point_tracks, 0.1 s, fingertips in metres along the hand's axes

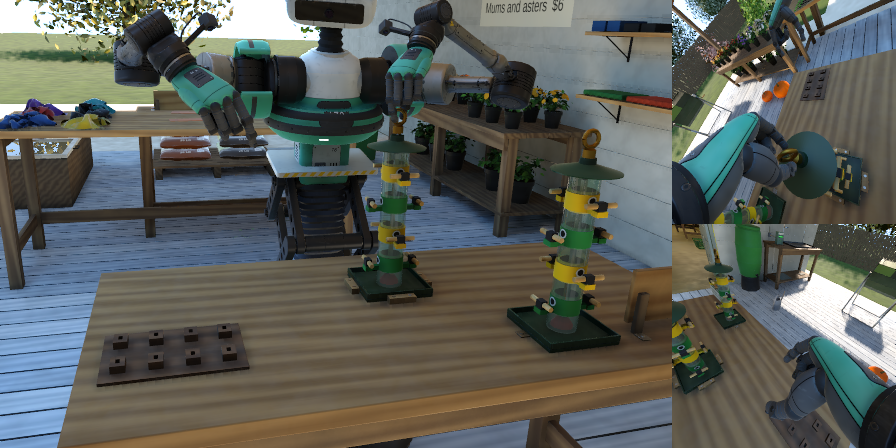R -171 -152 1039, 29 78 56, 69 23 -68, 45, tips 15 6 125, 15 88 126, 7 43 74, -10 40 66, -21 39 59. L 129 -225 1230, -2 95 31, 53 -26 81, 12, tips 15 -28 125, 15 -66 125, 6 -43 74, -10 -40 66, -22 -39 60. Base. Camera 546, 3 -95 -31
0: (208.4, 72.2, 0.972)
1: (225.7, 133.2, 1.061)
2: (247.5, 138.3, 1.017)
3 thumb: (0.015, 0.006, 0.125)
4 index: (0.015, 0.088, 0.126)
5 middle: (0.007, 0.043, 0.074)
6 ring: (-0.010, 0.040, 0.066)
7 little: (-0.021, 0.039, 0.059)
10: (401.2, 52.7, 1.192)
11: (401.4, 112.6, 1.242)
12: (394.5, 114.3, 1.217)
13 thumb: (0.015, -0.028, 0.125)
14 index: (0.015, -0.066, 0.125)
15 middle: (0.006, -0.043, 0.074)
16 ring: (-0.010, -0.040, 0.066)
17 little: (-0.022, -0.039, 0.060)
base: (0.000, 0.000, 0.000)

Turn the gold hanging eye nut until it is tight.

0: (208.7, 72.3, 0.972)
1: (225.9, 133.3, 1.061)
2: (247.8, 138.5, 1.017)
6 ring: (-0.010, 0.041, 0.066)
7 little: (-0.021, 0.039, 0.058)
10: (401.5, 52.4, 1.191)
11: (404.4, 112.8, 1.236)
12: (391.5, 113.5, 1.222)
14 index: (0.015, -0.066, 0.126)
15 middle: (0.006, -0.043, 0.075)
17 little: (-0.021, -0.039, 0.060)
